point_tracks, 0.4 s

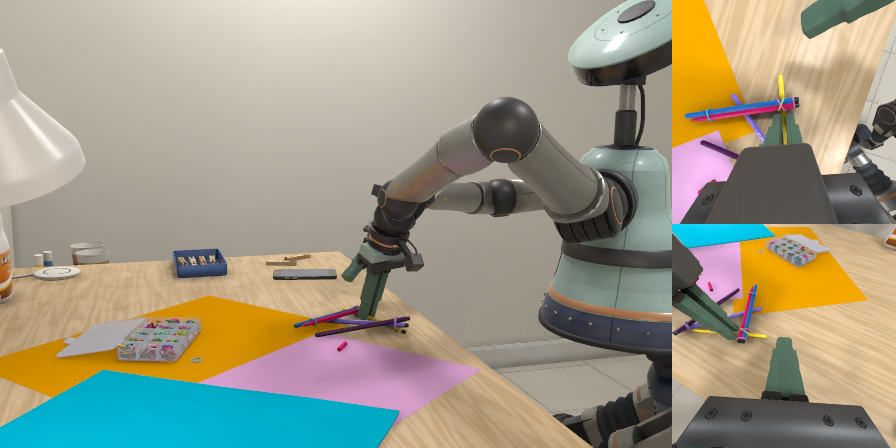R 26 97 1507, -62 69 -38, -62 -13 77, 0. L 56 157 1410, -21 87 44, 79 -11 60, 6. Camera 417, 0 -98 -17
0: (385.6, 230.2, 1.553)
1: (352.0, 274.5, 1.499)
2: (345.4, 272.7, 1.515)
10: (382.0, 253.2, 1.357)
11: (371.8, 309.3, 1.418)
12: (360.5, 311.9, 1.402)

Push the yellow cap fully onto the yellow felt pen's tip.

0: (385.6, 230.2, 1.553)
1: (352.0, 274.6, 1.499)
2: (345.4, 272.7, 1.515)
10: (382.0, 253.6, 1.357)
11: (370.4, 310.0, 1.415)
12: (361.9, 311.9, 1.403)
